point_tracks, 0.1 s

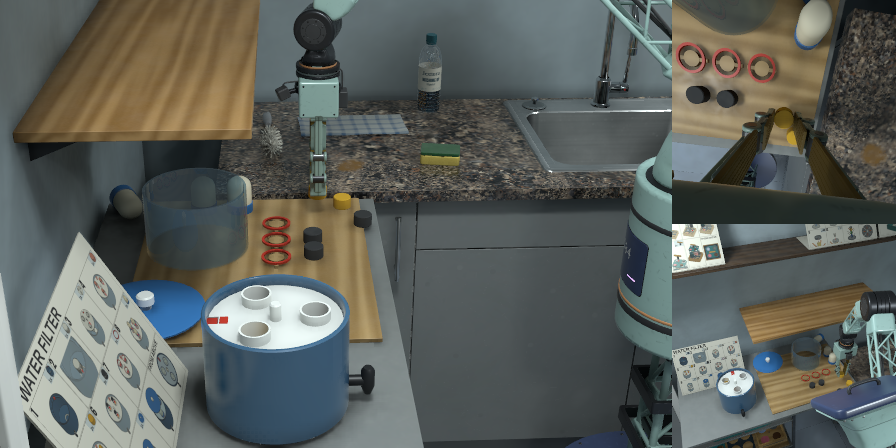R -40 -93 2137, -1 89 45, -5 -45 89, 37. Camera 946, 0 -90 -45
0: (316.8, 127.2, 2.083)
1: (317.1, 185.1, 2.112)
2: (316.1, 174.1, 2.163)

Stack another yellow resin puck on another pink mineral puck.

0: (316.3, 123.6, 2.030)
1: (317.0, 181.5, 2.065)
2: (316.2, 173.2, 2.103)
